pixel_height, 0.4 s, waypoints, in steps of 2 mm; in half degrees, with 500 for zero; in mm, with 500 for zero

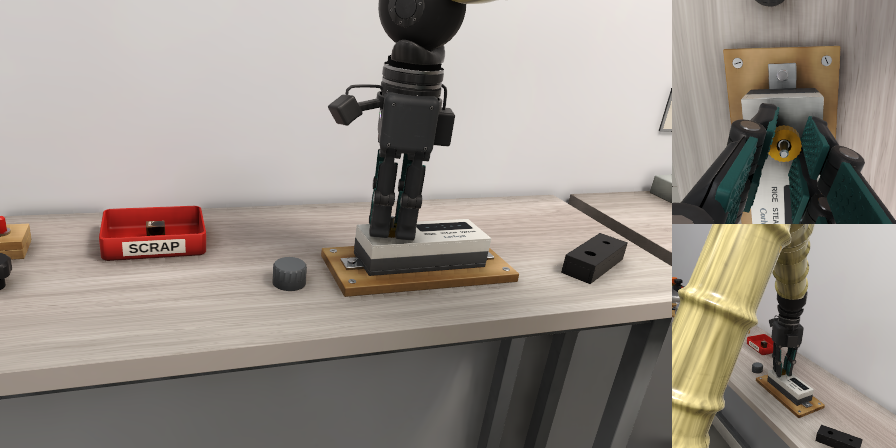R 86 262 626, -1 100 0, 3 0 100, 21. Camera 1183, 3 40 91, 100 -7 0

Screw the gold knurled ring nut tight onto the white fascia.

R392215461500502500517
